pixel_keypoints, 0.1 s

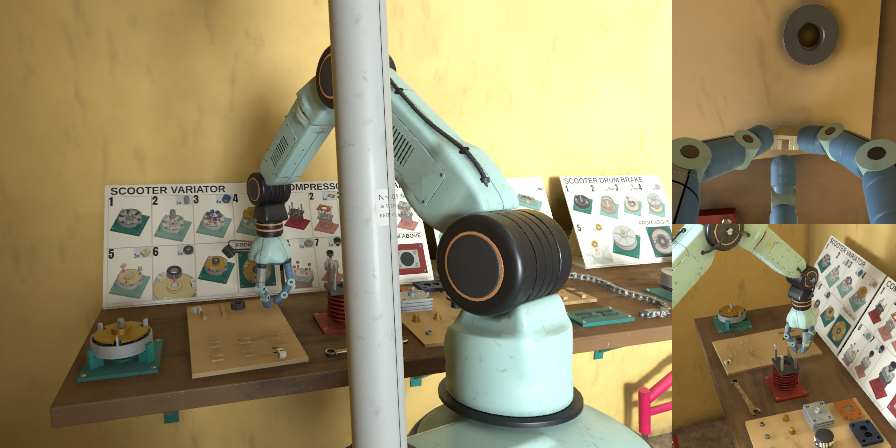R -147 169 1072, -1 98 21, 32 -19 93, 15, tips 0 -17 147, 15 10 147, -11 6 144. Base. Camera 411, 1 -98 -20

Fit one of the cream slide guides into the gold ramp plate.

R431517491431597498435593485t500505498i495494497m500500500
